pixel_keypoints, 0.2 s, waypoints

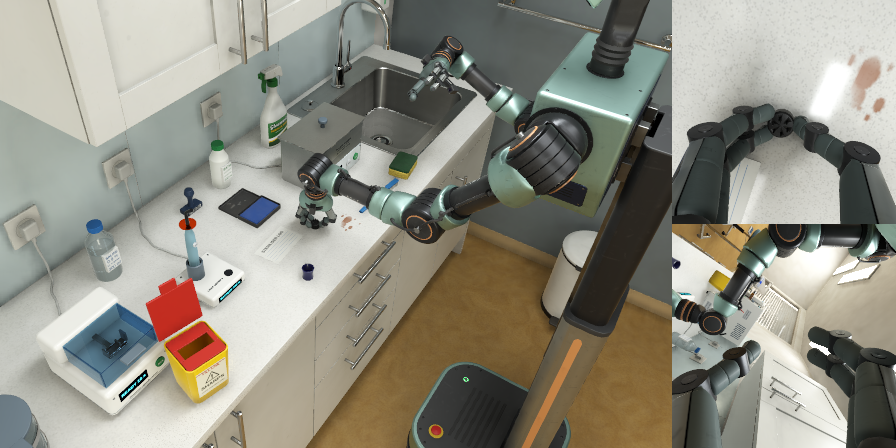R 218 -339 1529, -40 60 -69, 62 -38 -69, 44, tips 0 -31 145, 12 31 147, -12 30 147. L -55 -6 1675, -3 52 85, 97 23 -11, 16, tips 0 16 144, 12 -17 146, -12 -17 146. Camera 1142, 4 -74 -67

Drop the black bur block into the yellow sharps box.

R598270500575311502595288498t500500501i500500500m500500500 L479460500483497501476494500t500477489i500518493m500519492
